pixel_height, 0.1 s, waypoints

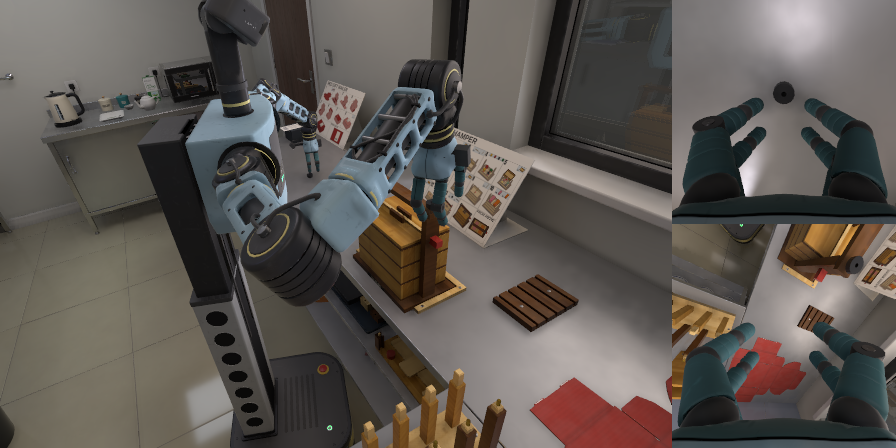R 157 348 583, 17 97 17, 55 -24 80, 59, tips 18 -38 131, 19 38 131, -19 38 131, -19 -38 131. L -165 702 1575, 0 100 0, -14 0 99, 42, tips 19 29 131, 19 -29 132, -19 -29 131, -19 28 131. Base. Camera 753, -5 54 84, 100 9 0

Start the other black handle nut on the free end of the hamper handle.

R440201404500500500499t500500500i500500500m500500500r500500500 L313172022500500500499t500500500i500500500m500500500r500500500 B500500500
